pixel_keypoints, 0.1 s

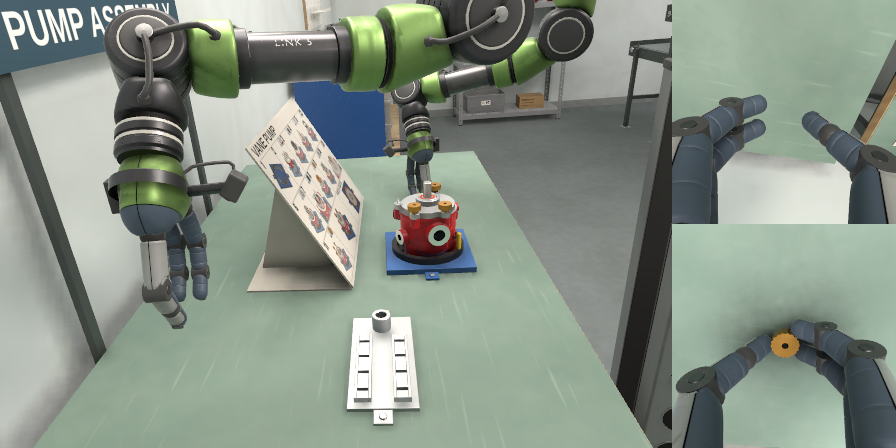R 204 -74 1212, 8 91 42, -16 -40 90, 17, tips 0 -18 145, 12 15 147, -12 16 146. L -156 76 508, 9 91 41, 2 41 -91, 30, tips 0 24 145, 12 -23 147, -12 -23 146. Base. Camera 1319, -9 -91 -41

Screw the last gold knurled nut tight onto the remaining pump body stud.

R582381500584455506581451494t500512495i500492496m500492497 L319446500t500500500i500500500m500500500 B500500500
